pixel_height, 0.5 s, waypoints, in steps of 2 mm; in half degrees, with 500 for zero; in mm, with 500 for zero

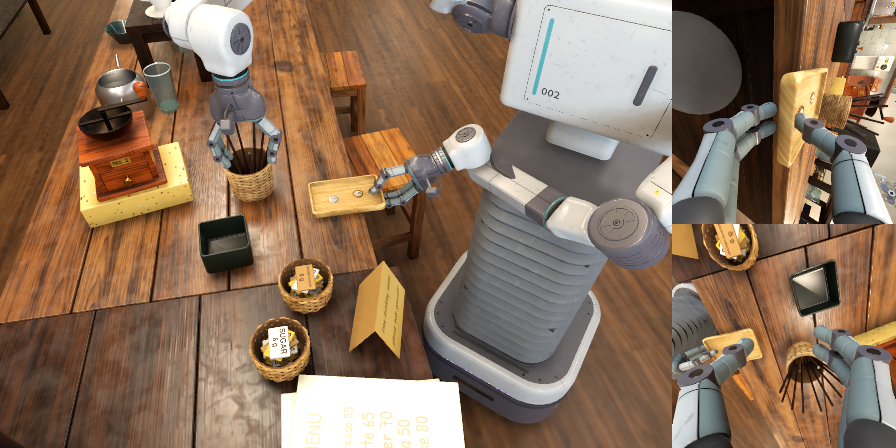R -184 563 713, 0 100 0, -100 0 3, 66, tips 0 -43 146, 12 40 147, -12 40 147. L 73 787 842, -87 47 -14, -46 -88 -7, 17, tips 0 18 145, 12 -16 146, -12 -16 146. Camera 1592, -3 72 69, 100 4 0

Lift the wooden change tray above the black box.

R248156515500500500501t500500500i500500500m500500500 L377192403499501505498t500498500i500502500m500502500
